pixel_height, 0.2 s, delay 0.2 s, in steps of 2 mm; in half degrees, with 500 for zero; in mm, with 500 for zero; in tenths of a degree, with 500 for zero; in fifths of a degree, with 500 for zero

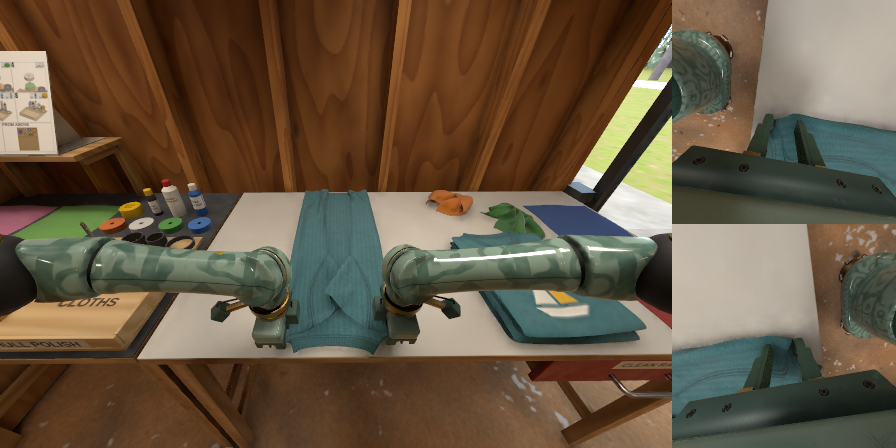R 115 482 283, -1 99 13, 1 13 -99, 31. L -113 482 274, 0 99 11, 0 -11 99, 31. Base. Head 0 35. Camera 1317, 0 58 81, 100 0 0

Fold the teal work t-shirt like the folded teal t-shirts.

R389329420501500500505 L281333419502499500505 B500500500
